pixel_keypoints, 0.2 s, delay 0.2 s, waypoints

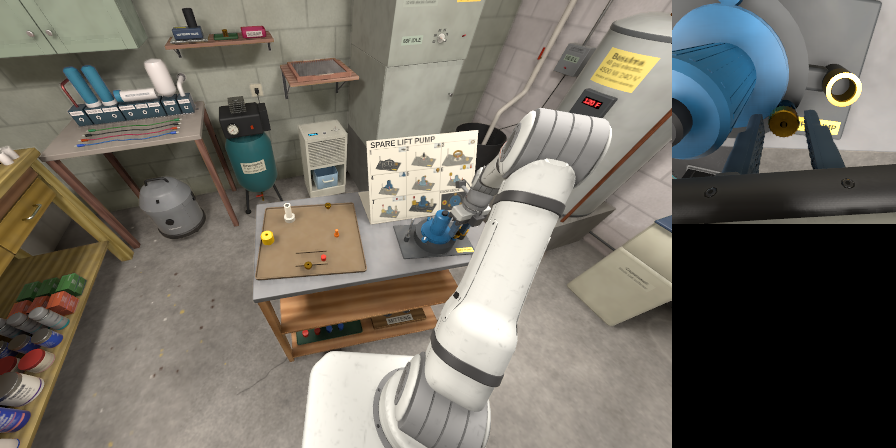R 425 27 852, -2 67 75, 95 -21 21, 34. Base. Camera 730, 0 -67 -74

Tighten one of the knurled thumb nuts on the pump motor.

R635474500619519487620502513 B500500500
